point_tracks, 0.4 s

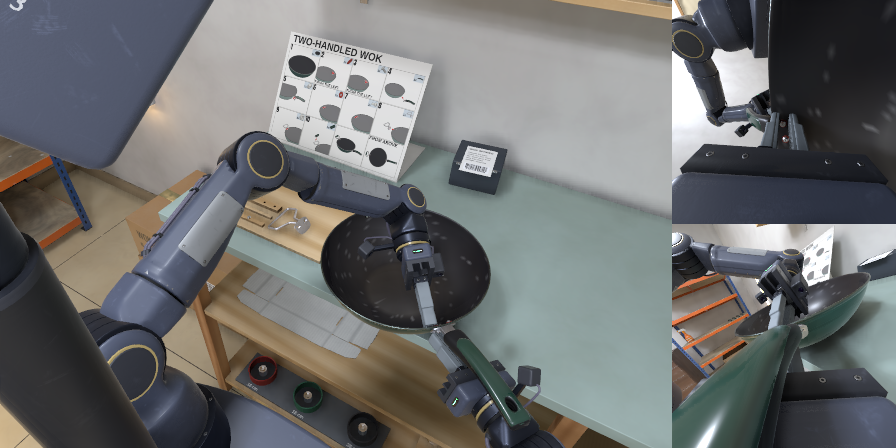R 175 197 794, -45 -59 68, 85 -4 53, 7. L 160 165 808, 14 89 -43, 10 42 90, 13. Base. Camera 746, 0 -74 -67
0: (486.4, 399.5, 0.713)
1: (433.1, 341.2, 0.787)
2: (444.9, 338.4, 0.801)
10: (413.4, 254.7, 0.859)
11: (427.3, 321.3, 0.823)
12: (428.9, 316.8, 0.793)
base: (0.000, 0.000, 0.000)

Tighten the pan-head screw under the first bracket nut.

0: (486.2, 399.3, 0.713)
1: (433.5, 340.9, 0.788)
2: (444.2, 338.3, 0.800)
10: (411.6, 255.9, 0.867)
11: (421.9, 320.8, 0.815)
12: (436.3, 313.7, 0.796)
